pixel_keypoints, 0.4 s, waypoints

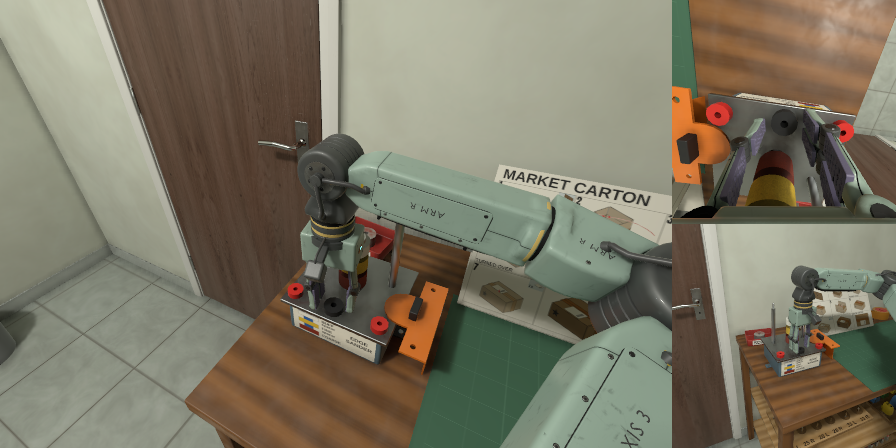R -4 127 553, 0 81 58, -95 -19 27, 48. Base. Head 22 35. Camera 544, 0 -82 -58

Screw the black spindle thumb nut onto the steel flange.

R497539520510622522485612513 B500500500 E499500
